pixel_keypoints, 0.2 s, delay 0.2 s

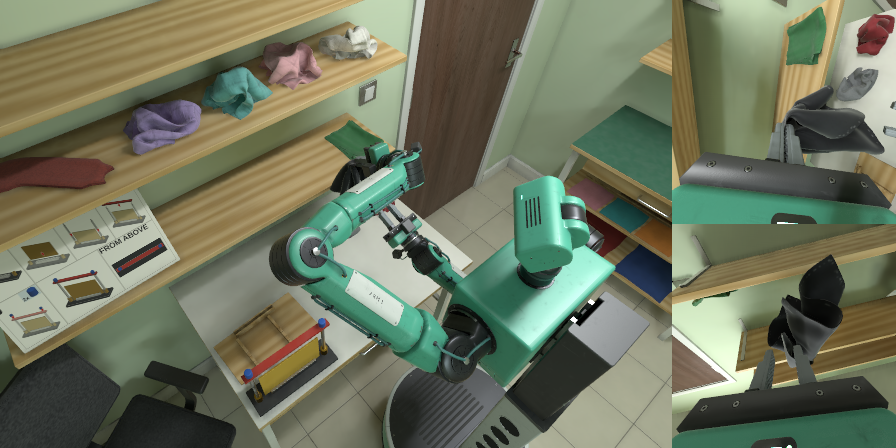R 139 -54 1308, -63 -77 10, -72 54 -43, 28. L 67 -174 1210, -50 -22 83, 28 87 41, 3. Base. Camera 1405, -1 -63 -77

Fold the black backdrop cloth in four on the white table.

R567513501 L549413500524409499522402501 B500500500
